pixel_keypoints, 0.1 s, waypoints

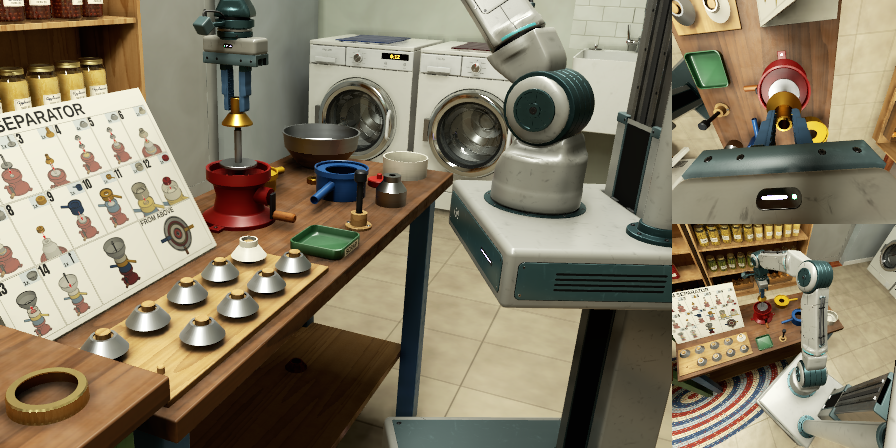R -184 -223 1257, -3 94 34, -91 -16 38, 22. Base. Camera 451, 3 -94 -34

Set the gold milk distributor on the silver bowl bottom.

R400261513406359516397356509 B500500500
